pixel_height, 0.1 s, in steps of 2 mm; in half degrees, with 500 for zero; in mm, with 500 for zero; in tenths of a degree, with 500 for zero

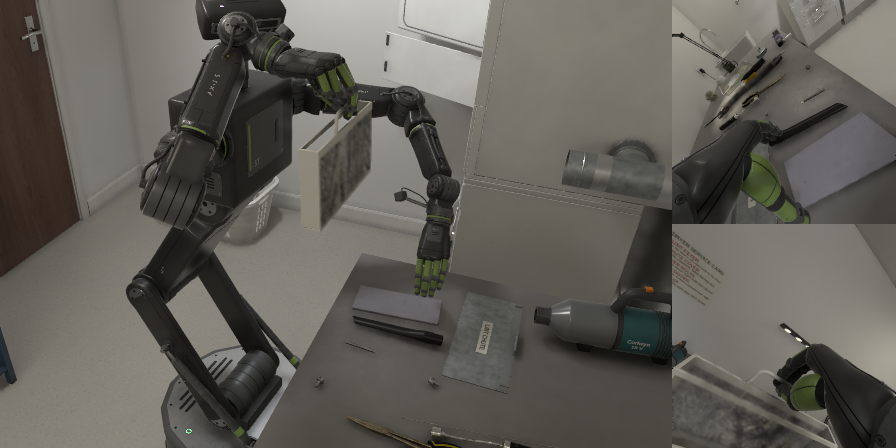R 32 382 990, 52 82 -25, 74 -58 -35, 0, tips 16 48 122, 24 54 125, 5 50 124, -10 43 56, -22 42 51. L 251 905 1247, 1 100 0, 25 0 97, 96, tips 15 17 121, 21 -110 122, 4 -110 123, -13 -111 119, -28 -108 99. Base. Camera 1767, 2 52 85, 100 -4 0

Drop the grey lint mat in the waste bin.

R346111693500500500501t502516493i497491497m500493496r500500500l500499500 L421287414500500500500t500499500i500500500r500500500l500500500 B500500500
